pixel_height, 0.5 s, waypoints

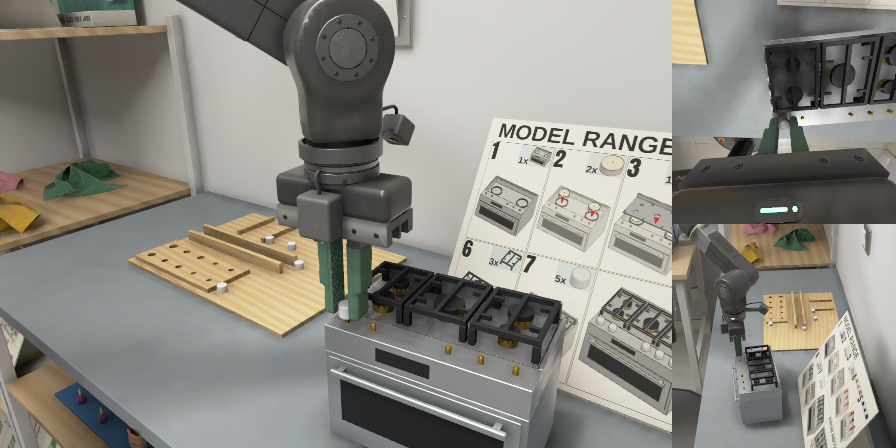R 0 242 429, 0 100 0, 83 0 -55, 15. Base. Camera 393, -1 36 93, 100 4 0

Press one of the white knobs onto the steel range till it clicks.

R346309141500500500486 B500500500
